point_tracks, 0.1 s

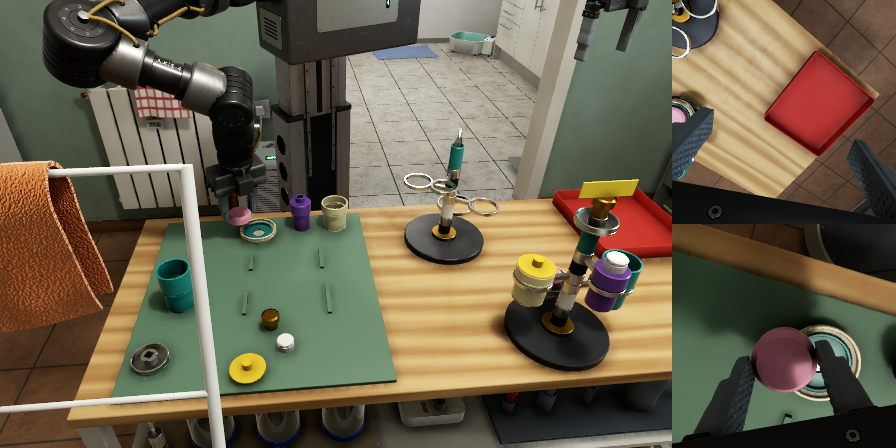R -208 -29 1034, -9 72 69, 83 -33 46, 51. L 494 -324 892, 0 81 58, 87 -29 40, 110. Base. Camera 647, 0 -81 -58
0: (235.0, 164.6, 0.952)
1: (222.4, 214.8, 1.018)
2: (252.6, 204.4, 1.050)
10: (624.8, -24.4, 0.822)
11: (624.2, 42.9, 0.918)
12: (578.9, 53.0, 0.866)
base: (0.000, 0.000, 0.000)

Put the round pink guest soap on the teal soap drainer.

0: (251.4, 167.1, 0.953)
1: (240.0, 216.4, 1.022)
2: (265.5, 207.3, 1.049)
10: (624.4, -24.8, 0.823)
11: (623.8, 42.5, 0.919)
12: (578.6, 52.6, 0.866)
